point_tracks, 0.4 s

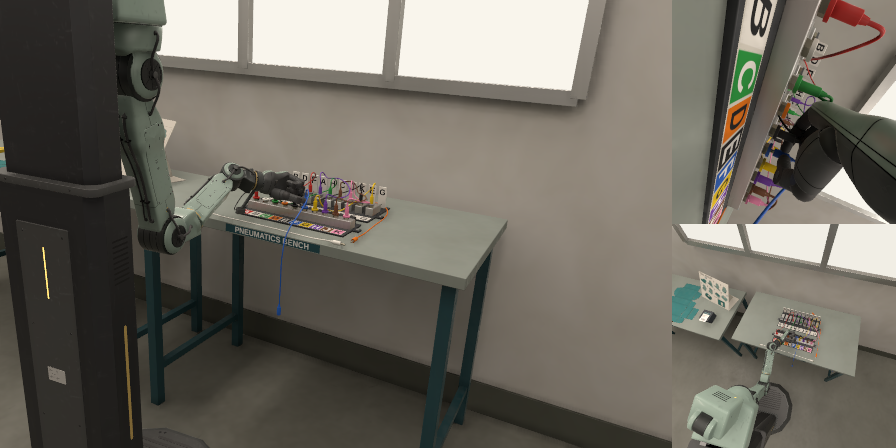R -94 -80 1754, 92 38 -6, 20 -32 93, 0, tips 21 43 130, 25 65 133, 8 54 77, -13 51 68. Base. Camera 1400, 7 -95 -31
0: (272.6, 184.8, 1.762)
1: (305.5, 199.5, 1.745)
2: (307.0, 197.8, 1.763)
3: (0.021, 0.043, 0.130)
4: (0.025, 0.065, 0.133)
5: (0.008, 0.054, 0.077)
6: (-0.013, 0.051, 0.068)
base: (0.000, 0.000, 0.000)

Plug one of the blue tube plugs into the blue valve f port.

0: (272.1, 185.6, 1.763)
1: (304.8, 200.1, 1.741)
2: (306.9, 197.7, 1.768)
3: (0.022, 0.037, 0.129)
4: (0.023, 0.077, 0.130)
5: (0.008, 0.053, 0.091)
6: (-0.013, 0.048, 0.079)
